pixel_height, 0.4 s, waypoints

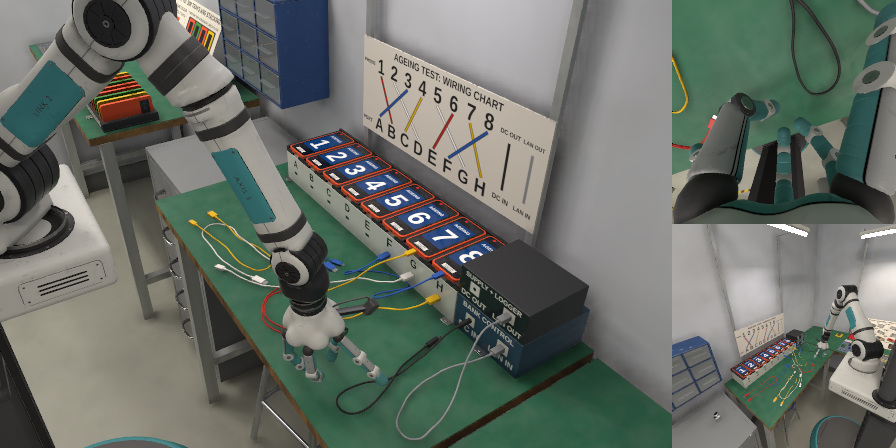R -33 807 744, 11 99 7, -73 13 -68, 27, tips 0 -21 146, 113 -37 129, 12 17 147, -13 17 147, -111 -36 131. Base. Camera 861, -1 57 82, 100 1 0

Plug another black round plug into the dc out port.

R349353054493447500496t500502499i500501500m499497499r502498500l499499499 B500499500
